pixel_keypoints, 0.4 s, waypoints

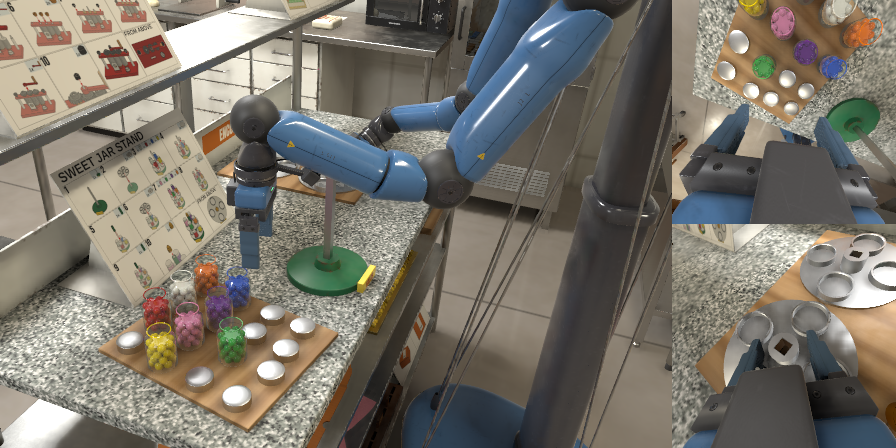R -8 -153 1754, -77 64 -1, -41 -47 79, 62. L -133 35 1046, -4 87 50, 11 -49 87, 94. Base. Camera 1623, 4 -87 -50

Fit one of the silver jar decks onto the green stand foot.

R528378500499423510493415491 L420434500 B500500500
